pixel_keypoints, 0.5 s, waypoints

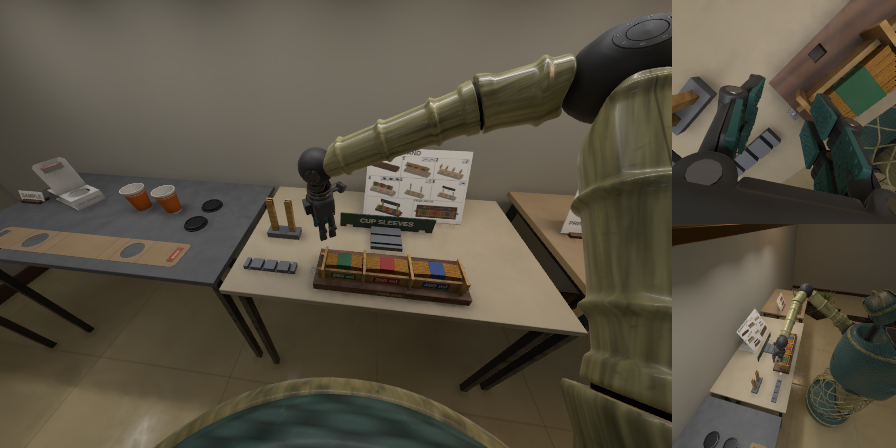R -36 10 706, 5 63 77, 37 71 -60, 48. Base. Camera 1443, 0 -75 -66

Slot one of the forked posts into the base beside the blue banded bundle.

R457428543458462534473474558 B500500500
